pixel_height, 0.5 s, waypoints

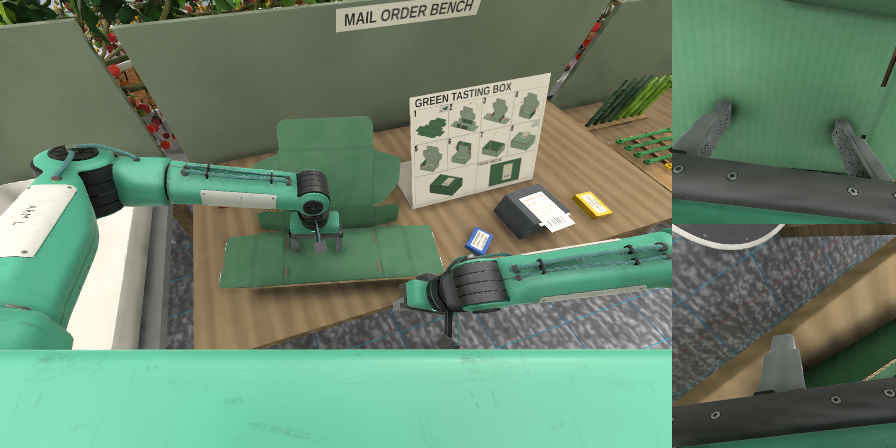R 142 605 198, -43 90 13, -90 -43 0, 0. L -49 622 360, 0 100 -3, -100 0 -2, 99. Base. Head 0 55. Camera 637, 0 82 57, 100 0 0

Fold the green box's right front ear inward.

R407304025505503527501 L316249004498501500501 B500500500
